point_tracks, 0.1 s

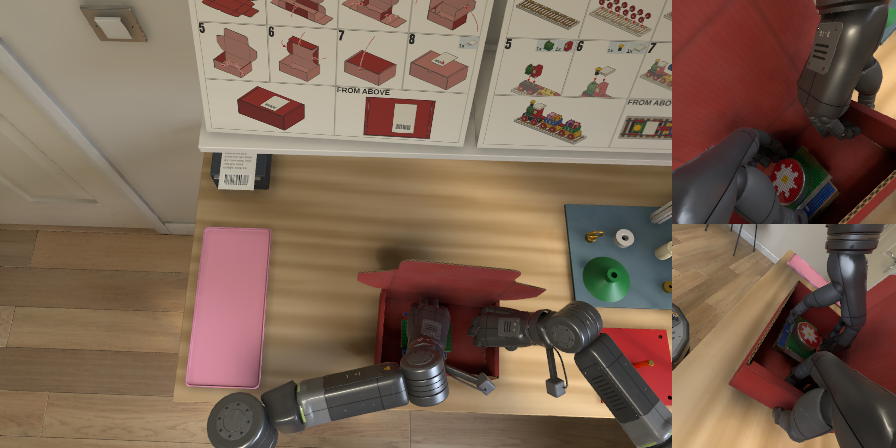R 311 239 1120, 9 34 94, -98 -12 14, 4, tips 14 37 123, 20 55 124, 4 57 124, -12 58 122, -27 58 109. L 186 219 1102, 1 33 94, -28 91 -32, 70, tips 15 -4 125, 21 -89 126, 4 -89 126, -13 -90 122, -27 -91 108. Base. Camera 1163, -1 -33 -94
0: (500.0, 332.1, 1.007)
1: (495.1, 342.3, 1.118)
2: (482.7, 340.4, 1.121)
3: (0.014, 0.037, 0.123)
4: (0.020, 0.055, 0.124)
5: (0.004, 0.057, 0.124)
6: (-0.012, 0.058, 0.122)
7: (-0.027, 0.058, 0.109)
10: (439.0, 323.3, 0.989)
11: (423.6, 355.4, 1.087)
12: (433.7, 311.4, 1.116)
13: (0.015, -0.004, 0.125)
14: (0.021, -0.089, 0.126)
15: (0.004, -0.089, 0.126)
16: (-0.013, -0.090, 0.122)
17: (-0.027, -0.091, 0.108)
base: (0.000, 0.000, 0.000)

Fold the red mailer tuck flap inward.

0: (499.2, 333.0, 1.013)
1: (493.6, 343.3, 1.123)
2: (483.5, 341.7, 1.126)
3: (0.016, 0.056, 0.115)
4: (0.020, 0.047, 0.121)
5: (0.004, 0.053, 0.122)
6: (-0.012, 0.055, 0.121)
10: (441.7, 318.9, 0.951)
11: (425.5, 352.7, 1.049)
12: (435.9, 306.9, 1.078)
13: (0.015, -0.003, 0.125)
14: (0.021, -0.089, 0.125)
16: (-0.013, -0.089, 0.122)
